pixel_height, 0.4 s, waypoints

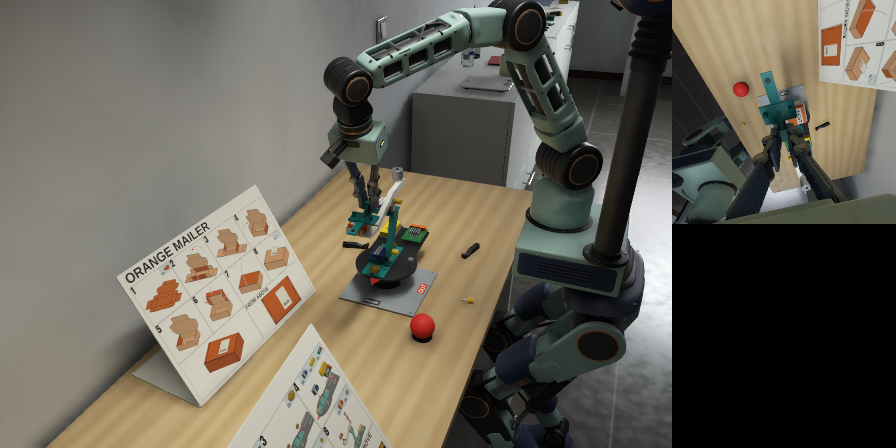R 41 559 1057, 12 96 26, -90 0 43, 12. Base. Camera 865, -2 50 86, 100 4 0

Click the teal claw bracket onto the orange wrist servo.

R367201300500500500489
